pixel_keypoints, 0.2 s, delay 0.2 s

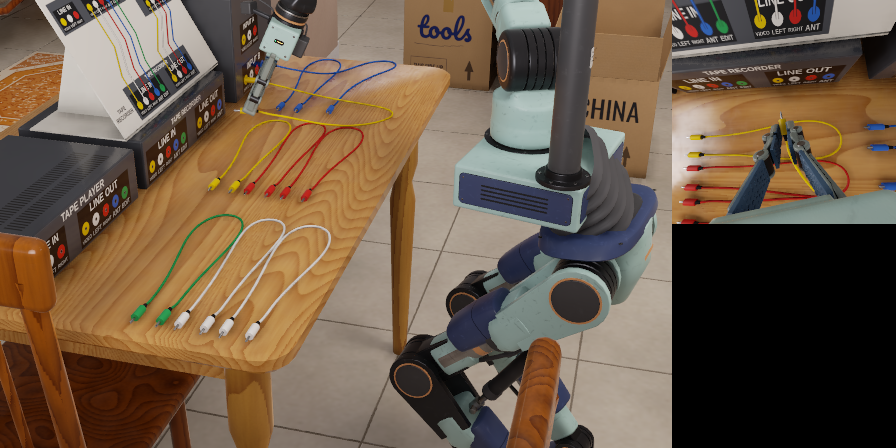R -162 -237 1996, -40 79 46, 8 -47 88, 11. Base. Camera 1571, -1 -88 -47

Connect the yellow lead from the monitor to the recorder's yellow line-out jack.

R408261502385340509390334505 B500500500
